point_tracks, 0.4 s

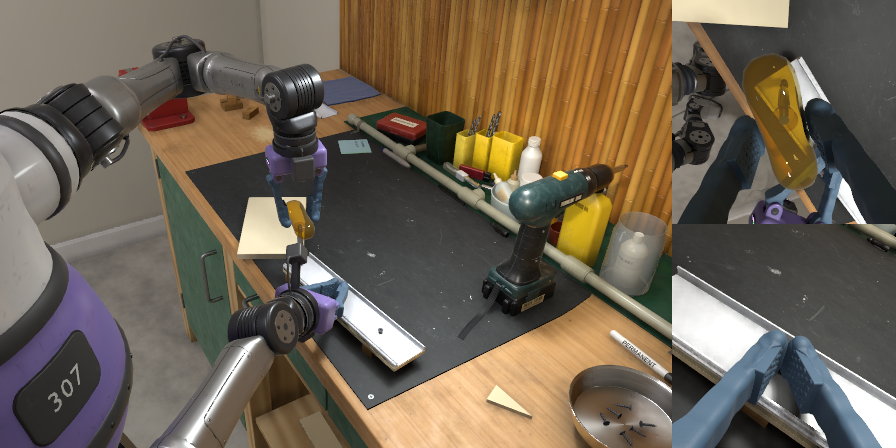R 1 105 942, 45 -15 88, 88 26 -40, 0. L -60 -17 967, 1 83 56, 95 -19 27, 30. Camera 1513, 0 -83 -55
0: (297.6, 310.3, 0.836)
1: (330.3, 287.1, 0.946)
2: (341.3, 290.9, 0.938)
10: (294.7, 146.5, 0.900)
11: (312.8, 210.0, 0.974)
12: (283.0, 215.7, 0.960)

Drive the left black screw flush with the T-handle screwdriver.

0: (298.4, 315.4, 0.842)
1: (330.4, 293.2, 0.953)
2: (341.4, 297.1, 0.945)
10: (296.1, 152.3, 0.906)
11: (305.4, 217.2, 0.975)
12: (292.7, 218.8, 0.971)
